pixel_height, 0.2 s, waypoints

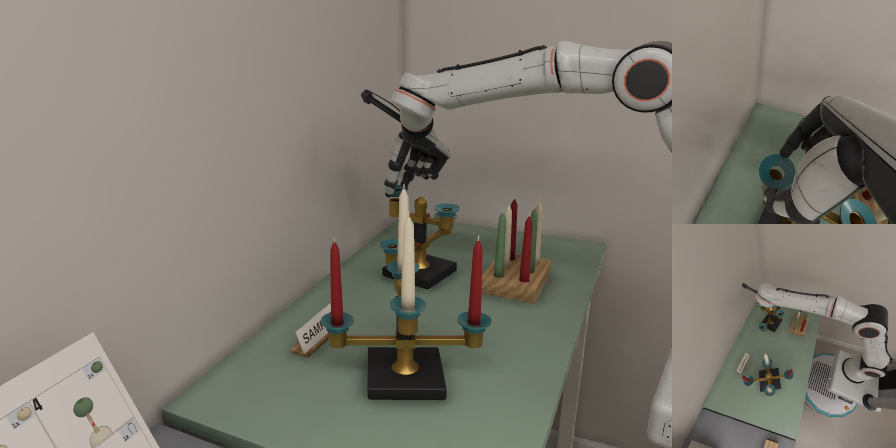R 134 415 1384, -31 93 21, 57 0 82, 30, tips 21 31 176, 22 102 178, 9 64 89, -15 61 79, -31 59 72. Base. Camera 627, -1 34 94, 100 3 0

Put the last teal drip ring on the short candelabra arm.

R397188202501500501485t501510498i501490498m500500500r500500500l501500500 B500500500
